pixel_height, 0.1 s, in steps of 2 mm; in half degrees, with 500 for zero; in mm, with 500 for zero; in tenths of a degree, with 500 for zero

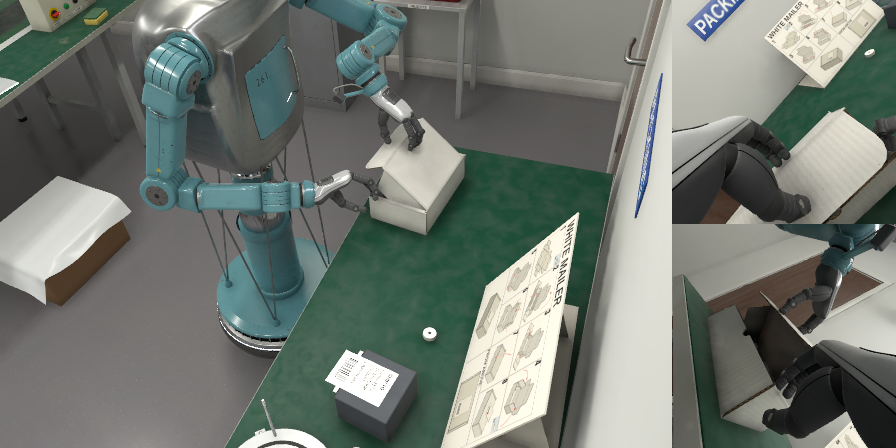R -30 1009 1112, 72 69 -8, 66 -65 38, 27, tips 15 26 125, 21 70 126, 4 67 126. L 60 919 1218, 6 100 -4, -83 8 56, 50, tips 15 -15 125, 21 -79 125, 4 -79 125. Base. Camera 1880, -7 69 72, 99 10 0

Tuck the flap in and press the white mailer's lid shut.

R366201434499500501498t500500500i501497500m500500500 L400145475491500486499t500499500i500500500m500501500 B500500500
